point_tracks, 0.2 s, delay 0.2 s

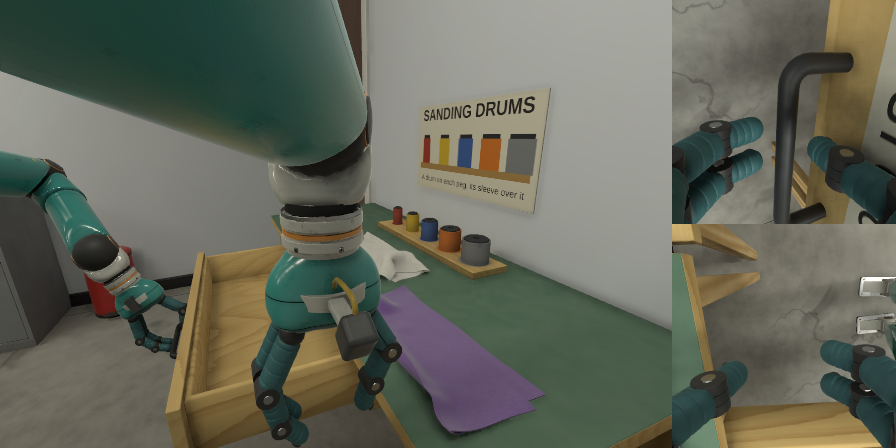R -5 157 274, 3 96 27, -94 12 -31, 46, tips 0 -32 145, 12 31 147, -12 31 147. L -350 245 683, 48 81 33, 83 -55 15, 28, tips 0 24 145, 12 -21 146, -12 -21 146. Base. Camera 1160, -5 -96 -28
0: (323.5, 277.4, 0.242)
1: (363.7, 392.4, 0.284)
2: (292.0, 415.0, 0.264)
3: (0.000, -0.032, 0.145)
4: (0.012, 0.031, 0.147)
5: (-0.012, 0.031, 0.147)
10: (136.1, 295.0, 0.643)
11: (184.0, 329.1, 0.687)
12: (164.2, 342.2, 0.680)
13: (0.000, 0.024, 0.145)
14: (0.012, -0.021, 0.146)
15: (-0.012, -0.021, 0.146)
base: (0.000, 0.000, 0.000)

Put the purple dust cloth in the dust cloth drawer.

0: (323.3, 277.5, 0.242)
1: (363.7, 392.5, 0.285)
2: (291.8, 415.0, 0.264)
4: (0.012, 0.031, 0.146)
5: (-0.012, 0.032, 0.147)
10: (139.7, 261.5, 0.647)
11: (176.8, 306.7, 0.679)
12: (154.5, 316.2, 0.668)
13: (0.000, 0.023, 0.145)
